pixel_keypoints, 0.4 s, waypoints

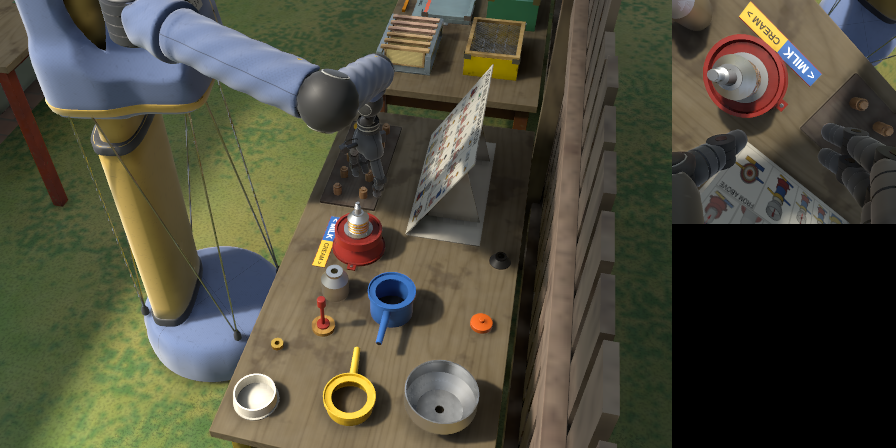R 92 -124 2021, 4 71 70, -41 -63 66, 81, tips 0 -53 177, 15 51 178, -15 51 178. Base. Camera 1507, -4 -71 -71

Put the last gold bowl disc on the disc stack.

R534340568542404565527373566t500500500i500500500m500500500 B500500500
